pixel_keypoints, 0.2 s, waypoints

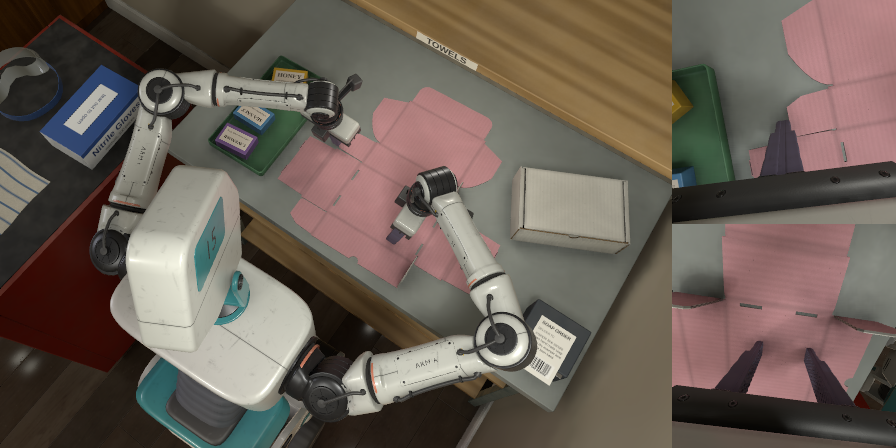R 147 3 1277, -13 28 95, -55 78 -31, 66. L 4 -202 1360, 12 15 98, 80 56 -19, 0. Base. Camera 1204, 0 -37 -93

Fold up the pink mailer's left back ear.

R577482515572483514553527514 L496352498509379498499370499 B500500500
